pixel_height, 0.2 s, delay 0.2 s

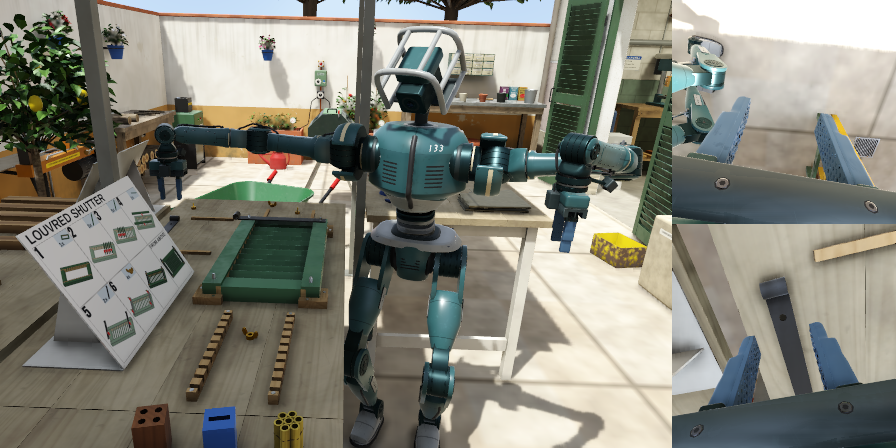R -543 469 1544, 0 100 0, 100 0 -1, 45. L 514 383 992, 0 100 0, -15 0 -99, 58. Base. Camera 569, 1 34 94, 100 -3 0

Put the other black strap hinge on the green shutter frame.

R170195100500500500500 L559240186500500500500 B496497514
